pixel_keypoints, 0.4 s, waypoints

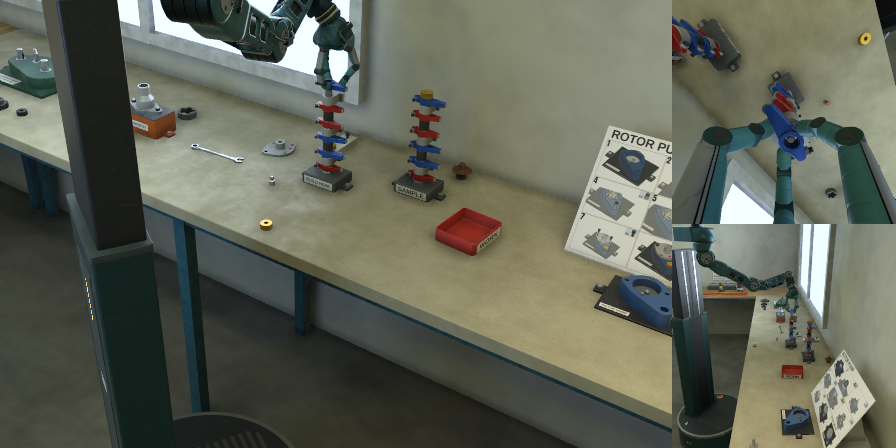R -8 -350 1977, -2 85 53, -99 -8 8, 30, tips 0 -22 151, 21 12 151, -20 11 151. Base. Camera 1037, 2 -85 -53

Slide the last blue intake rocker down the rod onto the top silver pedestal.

R497228506503298506489298505t501500500i485496494m511500497 B500500500
